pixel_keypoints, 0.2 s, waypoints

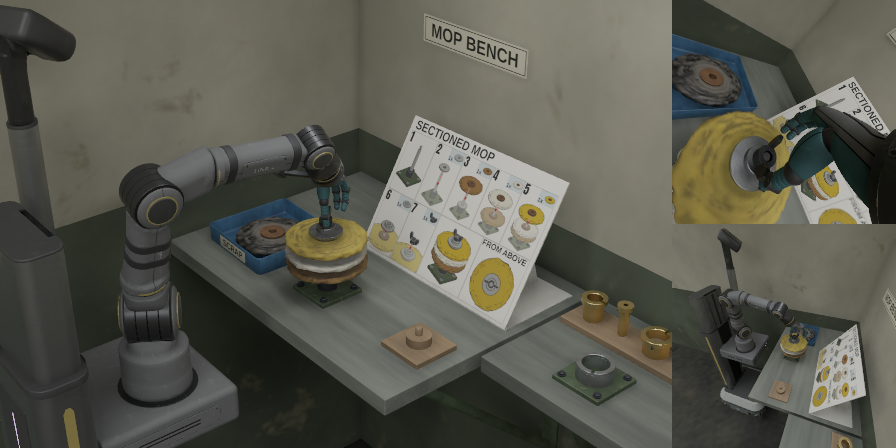R -7 -21 2151, 2 88 48, 38 -45 81, 63, tips 9 -1 104, 18 76 105, 3 75 105. Base. Camera 1180, -2 -88 -48

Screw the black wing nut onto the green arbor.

R494399500486498499503468501t505499500i500500500m500500499 B500501500
